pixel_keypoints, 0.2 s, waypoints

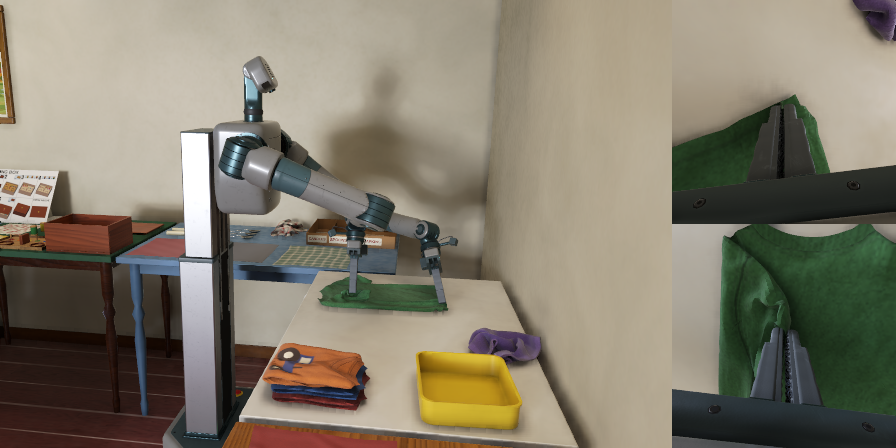R 59 228 1967, -5 99 -14, 10 14 99, 5. L 357 257 1895, 13 89 -44, -23 -40 -89, 3. Base. Camera 1472, 2 -97 -22

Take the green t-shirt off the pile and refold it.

R517544508516594504516595509 L597563507604610507604611502 B500500500
